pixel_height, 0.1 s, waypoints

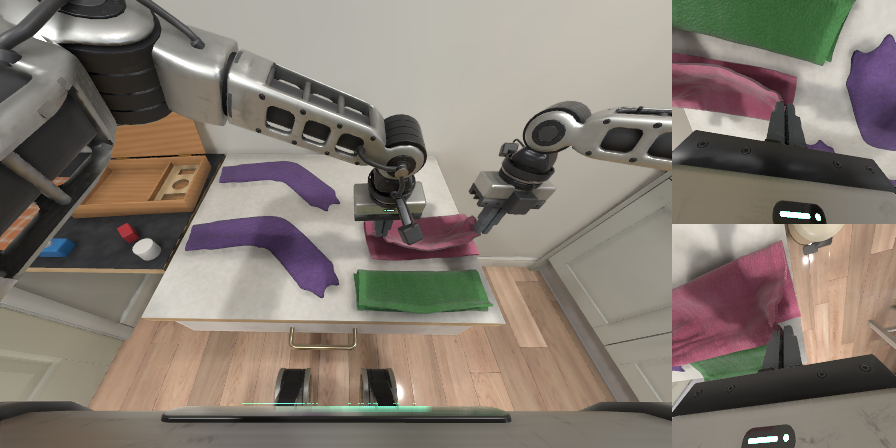R 309 376 286, -4 99 -11, 100 4 -2, 3. L 93 370 274, 7 99 12, -100 7 2, 2. Base. Head 0 52. Camera 573, 0 79 62, 100 0 0

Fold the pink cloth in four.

R472191224499500500499 L378195229484500500499 B500500500 E500500
